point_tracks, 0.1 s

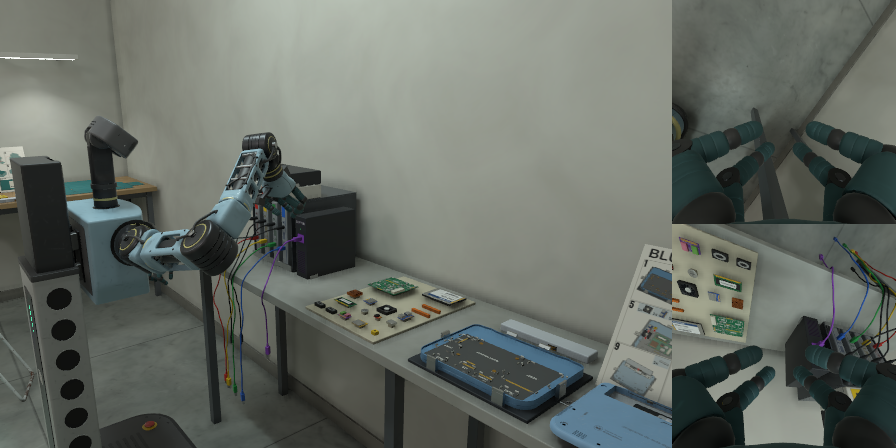R -122 -29 1411, 28 72 64, -85 -12 52, 36, tips 19 -26 111, 19 26 111, -19 18 131, -19 -18 131. L -693 221 2108, 10 85 51, 26 -52 82, 37, tips 19 27 111, 19 -26 111, -19 -18 131, -19 18 131. Base. Camera 1324, -1 -97 -24
0: (273.9, 178.0, 1.335)
1: (298.3, 213.5, 1.396)
2: (281.5, 211.2, 1.425)
3: (0.019, -0.026, 0.111)
4: (0.019, 0.026, 0.111)
5: (-0.019, 0.018, 0.131)
6: (-0.019, -0.018, 0.131)
10: (154.9, 253.3, 2.047)
11: (166.8, 273.7, 2.131)
12: (159.3, 282.2, 2.085)
13: (0.019, 0.027, 0.111)
14: (0.019, -0.026, 0.111)
15: (-0.019, -0.018, 0.131)
16: (-0.019, 0.018, 0.131)
base: (0.000, 0.000, 0.000)

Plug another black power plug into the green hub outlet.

0: (274.0, 178.0, 1.334)
1: (298.4, 213.6, 1.396)
2: (281.5, 211.2, 1.425)
4: (0.019, 0.027, 0.111)
5: (-0.019, 0.019, 0.131)
6: (-0.019, -0.019, 0.130)
10: (157.2, 273.7, 2.005)
11: (169.5, 292.6, 2.093)
12: (158.9, 301.3, 2.053)
14: (0.019, -0.027, 0.111)
16: (-0.019, 0.018, 0.132)
